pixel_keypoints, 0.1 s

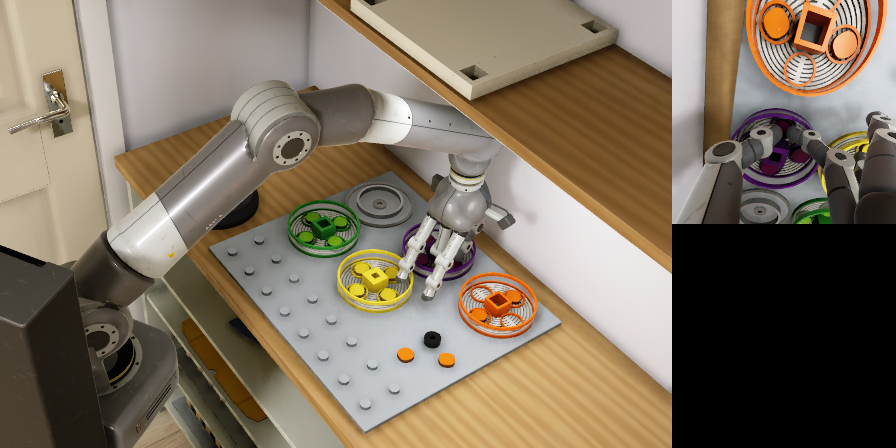R 214 57 1805, -4 74 67, -68 47 -56, 5, tips 0 -14 176, 30 111 168, 0 13 178, -30 111 167. Base. Camera 1283, 4 -74 -67

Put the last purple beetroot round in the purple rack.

R624471500620539501610552499t500494500i500513490m500504500r500513490 B500500500
